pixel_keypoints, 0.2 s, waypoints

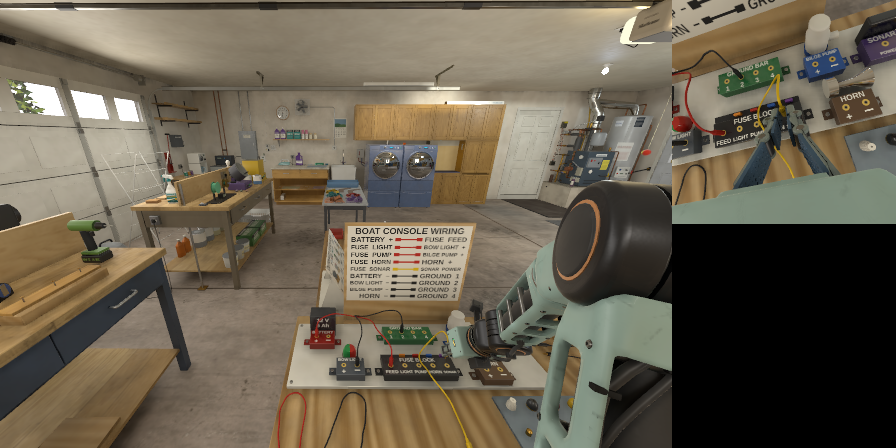R 320 358 677, 1 56 83, 100 0 -1, 10. Base. Camera 683, 0 -94 -34

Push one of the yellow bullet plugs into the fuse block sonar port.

R634684507610693506617693506 B500500500
